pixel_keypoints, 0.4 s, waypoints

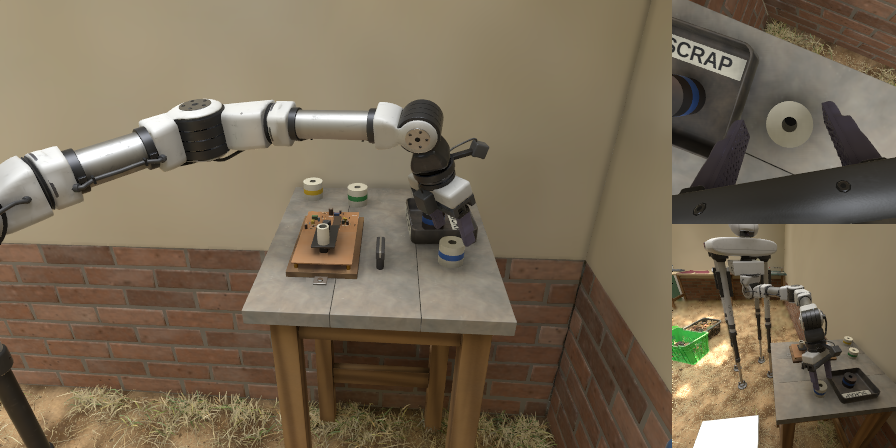R 213 10 873, 37 72 59, 49 39 -78, 68. Camera 496, -3 -88 -47

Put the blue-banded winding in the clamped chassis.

R599466522601525515629551527
